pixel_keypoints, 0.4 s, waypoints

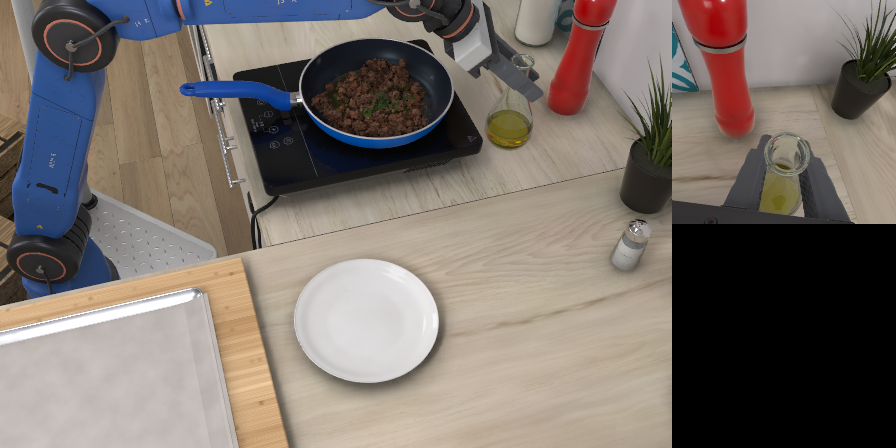R 309 -222 1190, 74 43 52, -1 77 -63, 30. Camera 1801, 0 -63 -77

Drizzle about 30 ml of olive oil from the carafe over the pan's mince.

R644232504687265518697327489
